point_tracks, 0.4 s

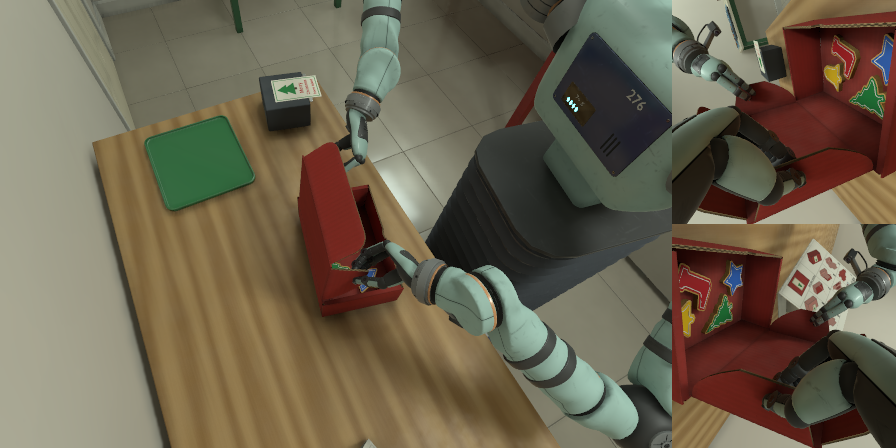R -17 -102 727, -78 53 32, 39 82 -42, 0, tips 14 32 103, 18 41 105, 4 42 104. L 35 82 629, -83 36 42, 13 86 -49, 0, tips 14 -31 103, 17 -41 104, 6 -41 104. Base. Camera 759, 5 -48 -87
0: (378.0, 129.2, 0.688)
1: (323.8, 164.4, 0.731)
2: (327.8, 172.5, 0.722)
3: (0.014, 0.032, 0.103)
4: (0.018, 0.041, 0.105)
5: (0.004, 0.042, 0.104)
10: (425.4, 248.8, 0.579)
11: (357.5, 279.1, 0.624)
12: (355.6, 267.7, 0.634)
13: (0.014, -0.031, 0.103)
14: (0.017, -0.041, 0.104)
15: (0.006, -0.041, 0.104)
base: (0.000, 0.000, 0.000)

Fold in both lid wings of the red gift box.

0: (383.6, 146.7, 0.670)
1: (325.9, 171.8, 0.724)
2: (327.4, 180.5, 0.714)
3: (0.017, 0.061, 0.088)
4: (0.015, 0.020, 0.093)
5: (0.004, 0.036, 0.101)
10: (414.0, 225.7, 0.597)
11: (353.9, 268.7, 0.632)
12: (349.2, 258.1, 0.641)
13: (0.017, -0.058, 0.089)
14: (0.015, -0.024, 0.094)
15: (0.005, -0.033, 0.099)
